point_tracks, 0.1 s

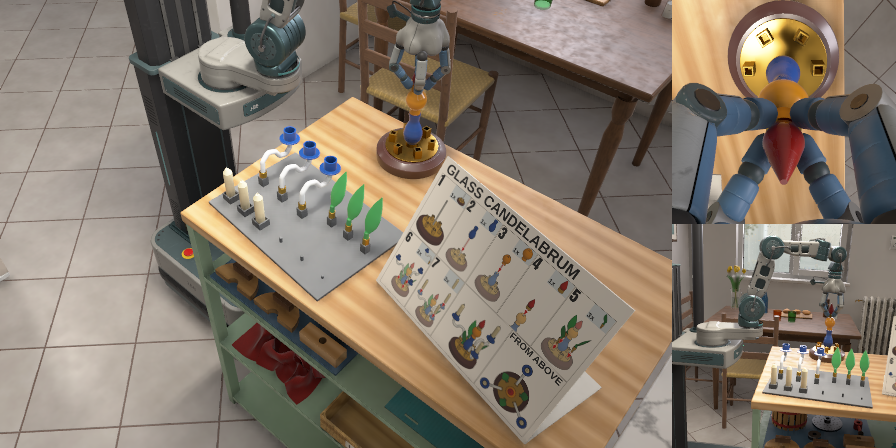R 184 -314 1444, 1 69 72, 100 6 -7, 20, tips 0 -20 156, 20 0 156, 0 19 156, -19 0 156. Base. Camera 1042, 0 -69 -72
0: (422.3, 33.1, 1.358)
1: (408.4, 81.4, 1.446)
2: (426.5, 82.2, 1.443)
3: (0.000, -0.020, 0.156)
4: (0.020, 0.000, 0.156)
5: (0.000, 0.019, 0.156)
6: (-0.019, 0.000, 0.156)
base: (0.000, 0.000, 0.000)

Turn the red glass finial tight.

0: (422.5, 32.5, 1.358)
1: (412.5, 79.4, 1.449)
2: (422.4, 83.0, 1.440)
3: (0.000, -0.009, 0.150)
4: (-0.001, 0.000, 0.145)
5: (0.000, -0.001, 0.145)
6: (0.000, 0.000, 0.145)
